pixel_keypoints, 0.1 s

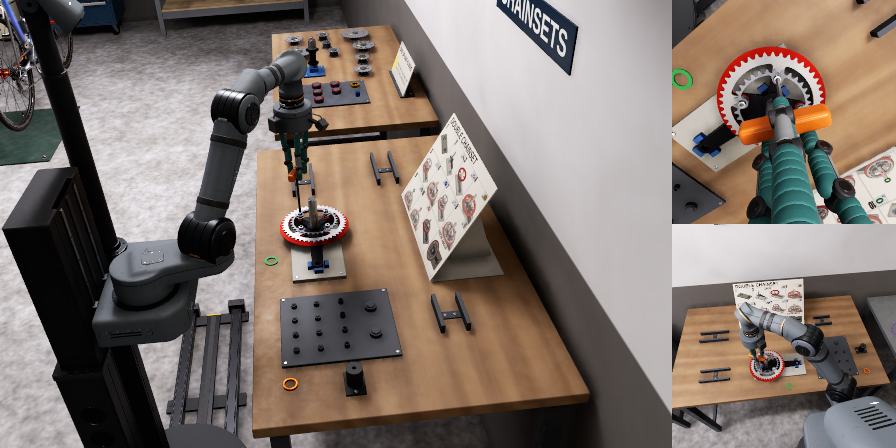R -104 -144 1772, 4 82 57, -21 -55 81, 27. Base. Camera 1070, -5 -82 -57

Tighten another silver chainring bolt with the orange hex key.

R458362499461424505462418493
